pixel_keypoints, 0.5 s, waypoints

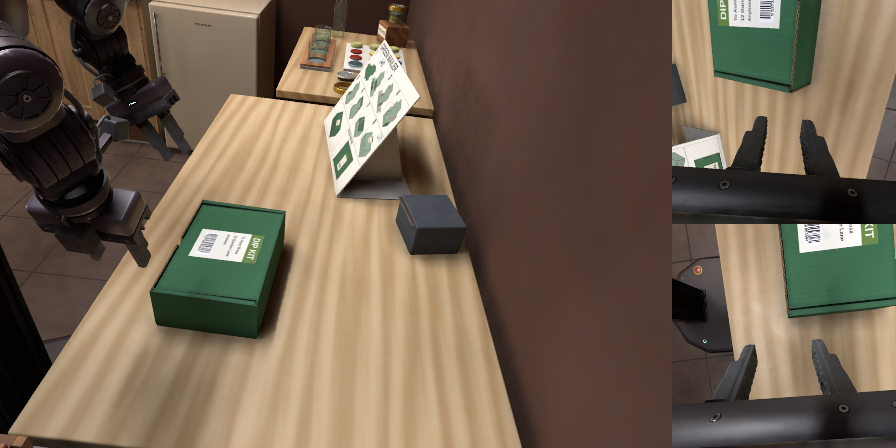R -282 38 593, -7 55 84, 99 15 -2, 51. L -298 -137 841, 40 76 51, -91 27 32, 31. Base. Camera 608, 11 -79 -60

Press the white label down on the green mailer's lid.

done
